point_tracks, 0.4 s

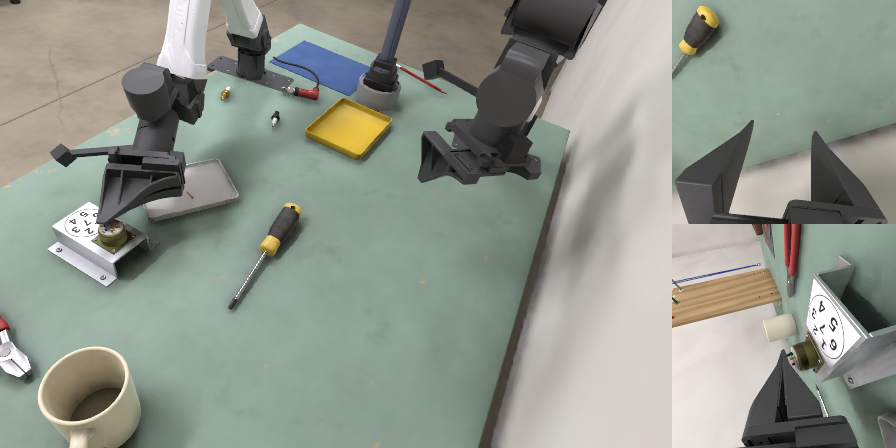R -317 -10 614, 4 85 -52, -16 52 84, 0. L 157 -74 649, -22 73 65, 90 -10 42, 75. Camera 555, 15 -68 -71
0: (120.8, 148.0, 0.677)
1: (100.0, 211.4, 0.605)
2: (104.0, 219.3, 0.622)
10: (480.1, 95.8, 0.571)
11: (469.7, 170.3, 0.669)
12: (416.9, 173.6, 0.629)

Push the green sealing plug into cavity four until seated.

0: (121.3, 150.2, 0.679)
1: (100.7, 213.7, 0.609)
2: (104.7, 221.5, 0.625)
10: (480.0, 95.6, 0.571)
11: (469.6, 170.1, 0.669)
12: (416.8, 173.4, 0.629)
